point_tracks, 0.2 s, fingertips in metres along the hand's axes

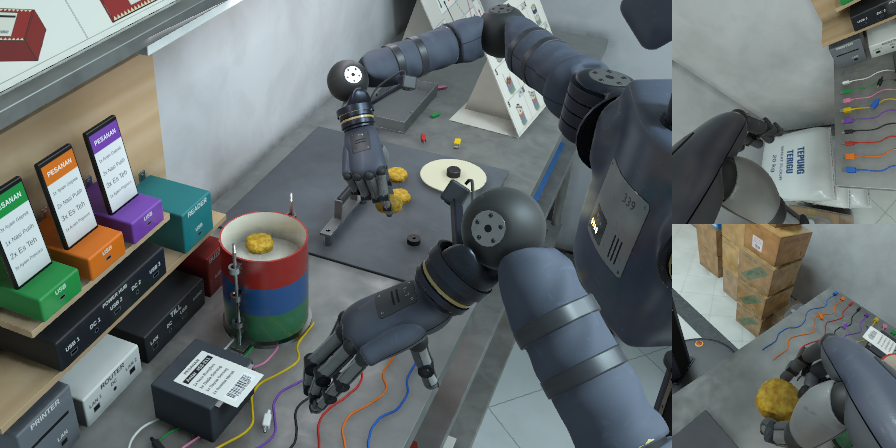R 92 -41 1441, 32 79 51, -6 56 -83, 27, tips 16 17 125, 15 74 125, 6 43 69, -10 41 62, -21 39 56. L 38 160 831, -2 83 56, 100 -3 8, 96, tips 15 12 123, 21 -106 124, 4 -106 125, -13 -107 122, -28 -104 102. Base. Camera 973, 2 -83 -56
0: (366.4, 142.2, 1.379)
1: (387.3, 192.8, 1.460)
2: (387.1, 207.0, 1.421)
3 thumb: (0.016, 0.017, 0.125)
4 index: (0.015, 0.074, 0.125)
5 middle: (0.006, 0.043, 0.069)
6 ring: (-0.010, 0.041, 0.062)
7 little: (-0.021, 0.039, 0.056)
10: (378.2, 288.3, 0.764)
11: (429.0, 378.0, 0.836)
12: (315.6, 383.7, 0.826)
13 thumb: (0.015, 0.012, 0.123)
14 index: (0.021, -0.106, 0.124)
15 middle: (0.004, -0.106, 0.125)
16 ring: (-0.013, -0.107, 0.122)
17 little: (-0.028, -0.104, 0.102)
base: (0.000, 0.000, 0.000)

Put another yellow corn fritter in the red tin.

0: (343.0, 133.1, 1.346)
1: (365.1, 186.8, 1.423)
2: (365.9, 196.5, 1.397)
3 thumb: (0.016, 0.020, 0.124)
4 index: (0.015, 0.071, 0.125)
5 middle: (0.006, 0.043, 0.070)
10: (377.9, 288.7, 0.763)
11: (428.8, 378.4, 0.835)
12: (315.4, 384.0, 0.826)
